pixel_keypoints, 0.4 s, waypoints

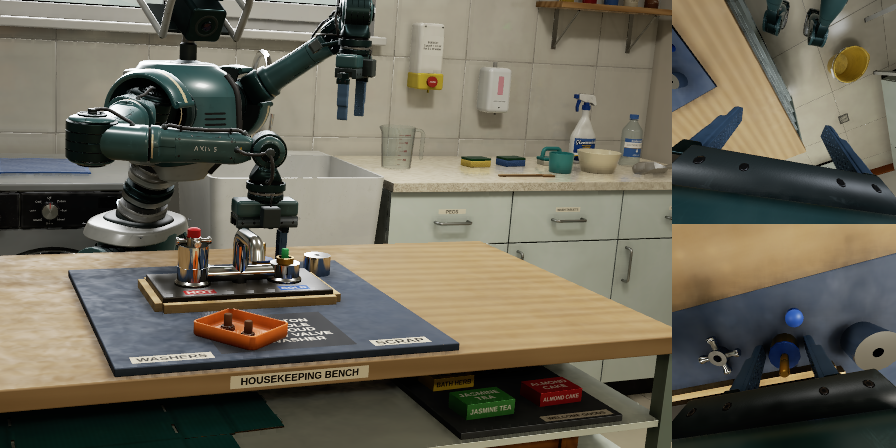R -133 73 1736, -7 98 21, 93 -1 37, 54. L 31 -236 2048, -6 98 20, 31 -17 94, 110. Base. Camera 458, 6 -98 -20

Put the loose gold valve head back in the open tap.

R429462500418560505434560495 L517247500 B500500501
